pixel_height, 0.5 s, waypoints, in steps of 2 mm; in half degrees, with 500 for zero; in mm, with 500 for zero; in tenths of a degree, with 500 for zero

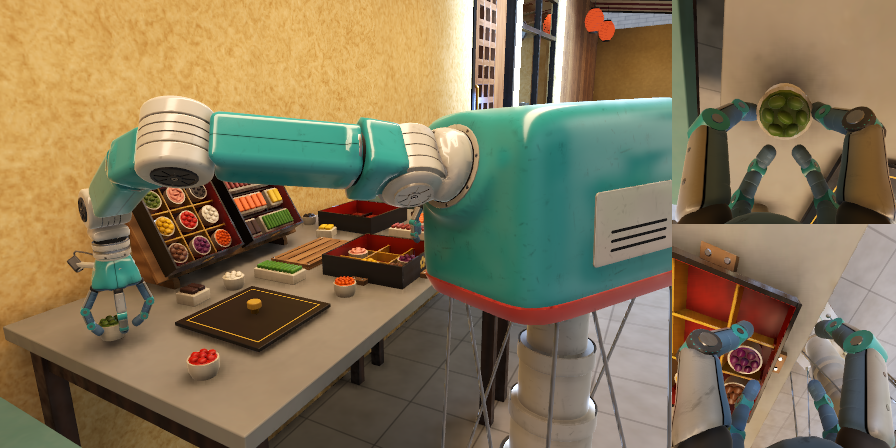R 219 321 1156, 1 100 1, 55 0 -84, 80, tips 0 -47 123, 47 0 123, 0 46 123, -46 0 123. L -393 368 809, 0 100 0, -44 0 90, 47, tips 0 40 123, 38 0 122, 0 -21 119, -21 0 119. Base. Camera 1188, -1 24 97, 100 4 0

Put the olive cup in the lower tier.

R431233433500500500499t500500500i500500500m500500500r501500500 L146284439500530500517t500500500i501501501m500482504r482500504 B500500500
